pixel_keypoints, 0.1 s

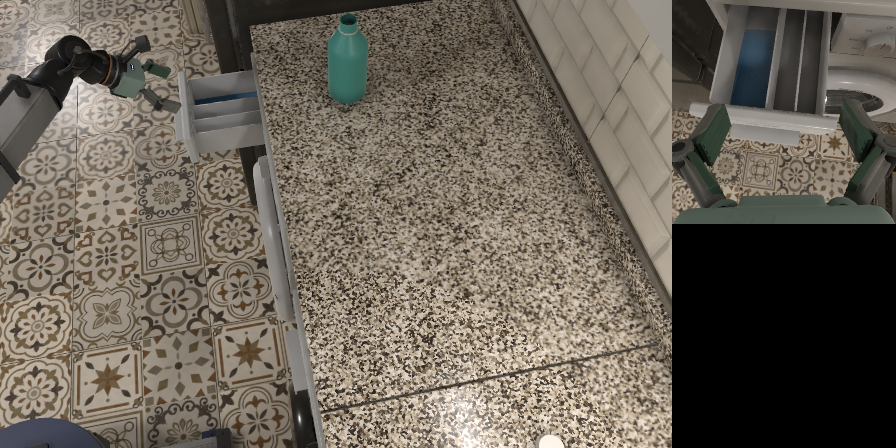R -356 -292 1329, 70 12 70, 34 81 -48, 96. Base. Camera 1902, 0 -51 -86

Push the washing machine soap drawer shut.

R273285535321286532327342532 B500500500
